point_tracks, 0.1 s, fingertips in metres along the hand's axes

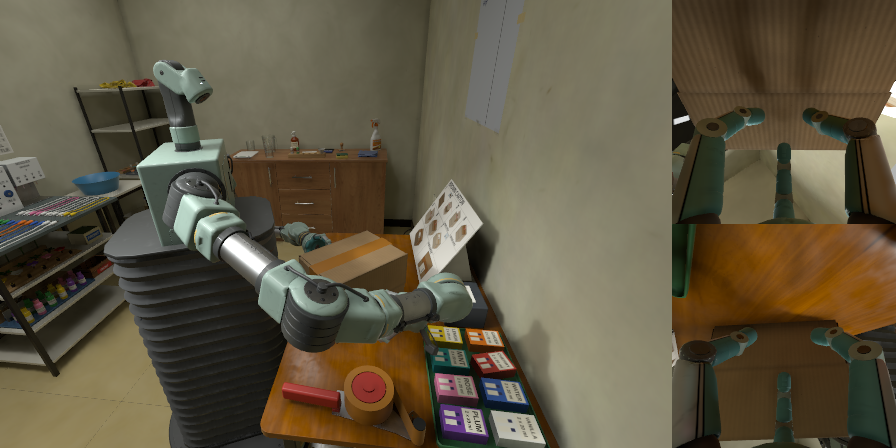R 134 251 793, -35 45 82, -93 -24 -27, 69, tips 0 -43 147, 37 21 147, -37 21 147. L -17 107 1012, 56 29 -78, 75 22 62, 49, tips 0 33 147, 28 -17 146, -28 -16 147. Base. Camera 662, -3 -90 -44
0: (412.6, 309.4, 0.694)
1: (401.7, 322.2, 0.805)
2: (371.2, 316.9, 0.780)
3 thumb: (0.000, -0.043, 0.147)
4 index: (0.037, 0.021, 0.147)
5 middle: (-0.037, 0.021, 0.147)
10: (312.0, 243.1, 1.106)
11: (337.8, 257.0, 1.034)
12: (321.8, 253.6, 0.991)
13 thumb: (0.000, 0.033, 0.147)
14 index: (0.028, -0.017, 0.146)
15 middle: (-0.028, -0.016, 0.147)
base: (0.000, 0.000, 0.000)

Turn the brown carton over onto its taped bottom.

0: (414.4, 303.2, 0.718)
1: (403.4, 315.0, 0.830)
2: (373.8, 311.3, 0.804)
5 middle: (-0.037, 0.022, 0.147)
10: (311.9, 243.1, 1.105)
11: (337.8, 256.9, 1.033)
12: (321.7, 253.6, 0.990)
14 index: (0.028, -0.016, 0.147)
15 middle: (-0.029, -0.016, 0.147)
